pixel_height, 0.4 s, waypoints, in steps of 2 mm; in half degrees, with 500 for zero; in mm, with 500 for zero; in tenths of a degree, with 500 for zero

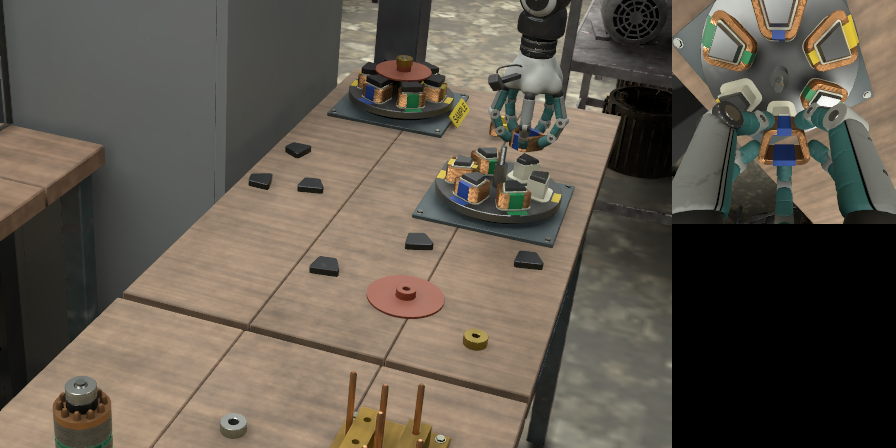R 375 731 1724, 1 100 1, 24 -1 97, 49, tips 0 -29 145, 28 -8 146, 21 27 146, -20 28 147, -32 -11 145. Base. Camera 1707, 3 47 88, 100 -6 0

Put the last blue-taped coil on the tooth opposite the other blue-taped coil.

R527140483500500500485t500513495i482503492m485489493r513481490l514512493 B500500500
